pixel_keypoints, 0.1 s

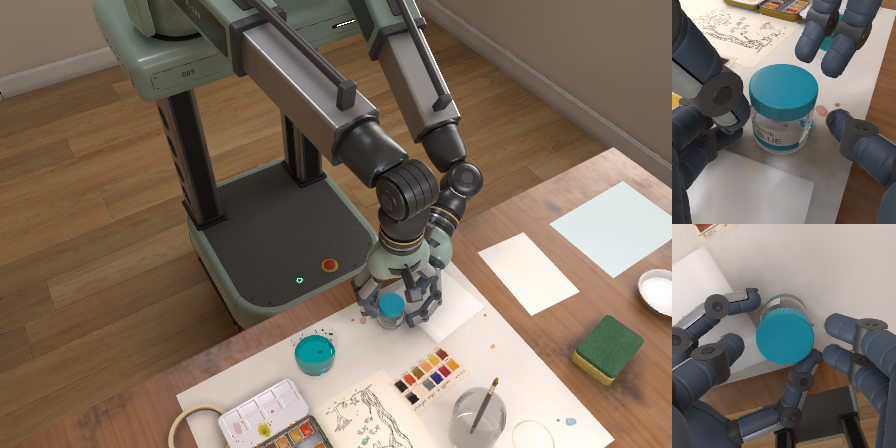R 88 118 872, 0 65 76, -96 20 -17, 54, tips 0 -36 145, 12 35 146, -12 34 146. L 93 133 905, -50 83 -24, -84 -41 35, 57, tips 0 38 145, 12 -36 147, -12 -36 147. Camera 798, 0 -65 -76

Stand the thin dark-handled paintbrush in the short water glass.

R561521461579587466531604464t500500500i500500500m500501500 L599501502546579501585608503t500499500i500500500m500499500
